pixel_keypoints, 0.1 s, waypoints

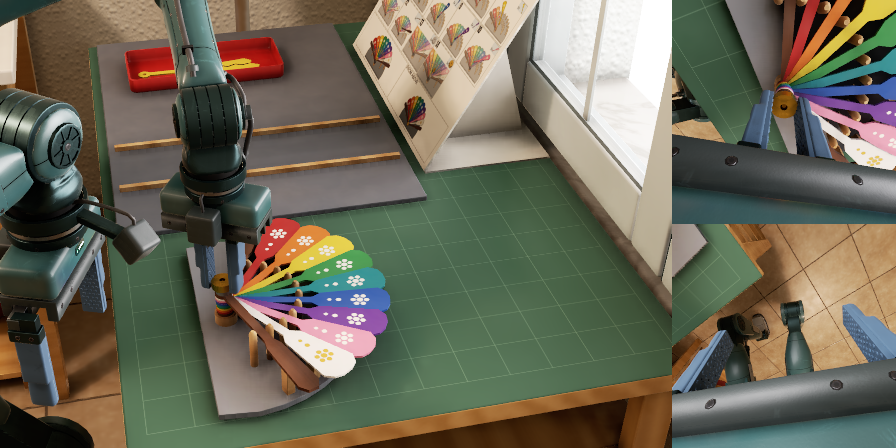R -231 103 911, 0 82 58, -15 57 -81, 110. L -129 61 1186, 0 81 58, 96 17 -24, 23. Base. Camera 808, 0 -82 -58

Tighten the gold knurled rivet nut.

R214508500 L379448499396590495375568504 B500500500
